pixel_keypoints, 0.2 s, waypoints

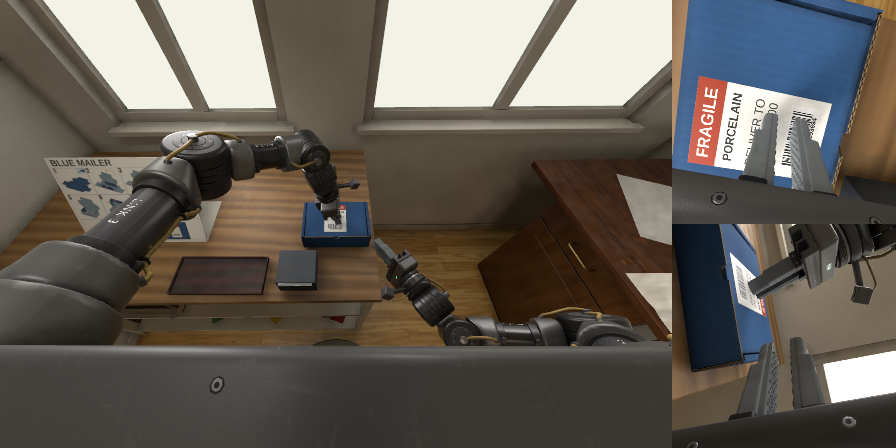R 124 62 655, -52 -65 55, 0 -64 -76, 12. L 7 -18 765, 25 55 80, 0 83 -56, 13. Base. Head 0 56. Camera 1519, 0 -56 -83

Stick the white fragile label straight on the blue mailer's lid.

R569578499540535499542525499 L492464483501504485501491485 B500500500
